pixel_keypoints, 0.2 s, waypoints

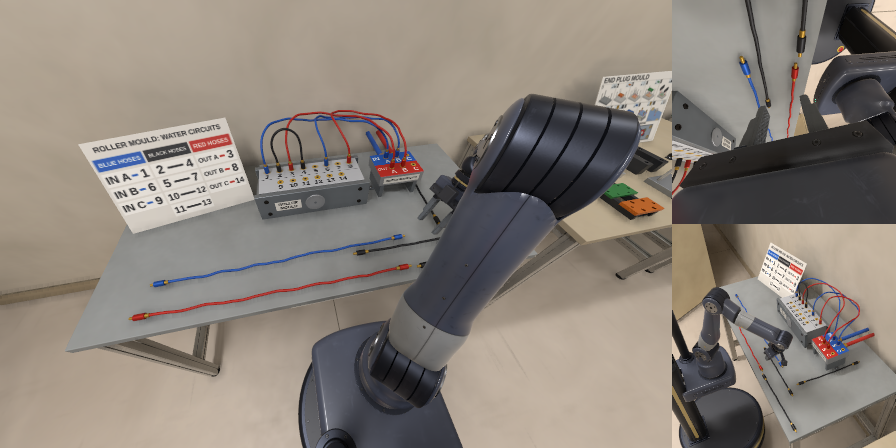R 259 -3 619, -44 73 53, 45 69 -57, 46. Base. Head -11 50. Camera 1425, 0 -64 -77

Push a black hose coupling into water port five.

R645464515600497507615524504
